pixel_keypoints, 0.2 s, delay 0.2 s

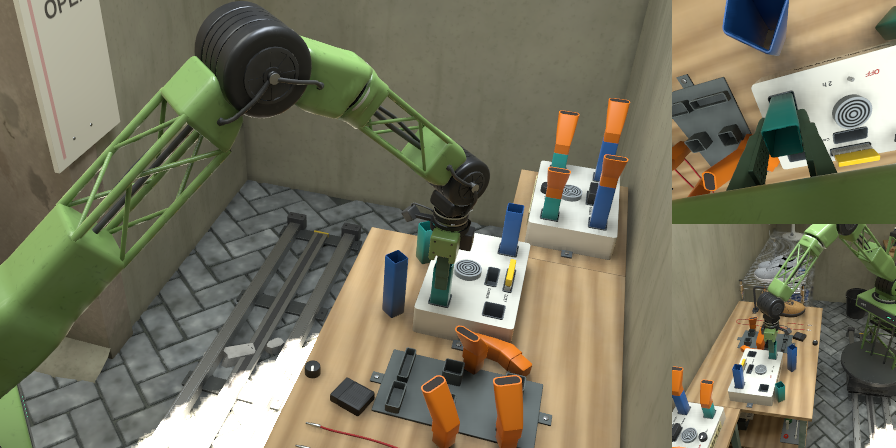R 204 109 1461, -1 81 58, 31 -55 77, 33. Base. Camera 1049, 1 -81 -58

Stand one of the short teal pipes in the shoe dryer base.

R609527513601610515606590509 B500500500
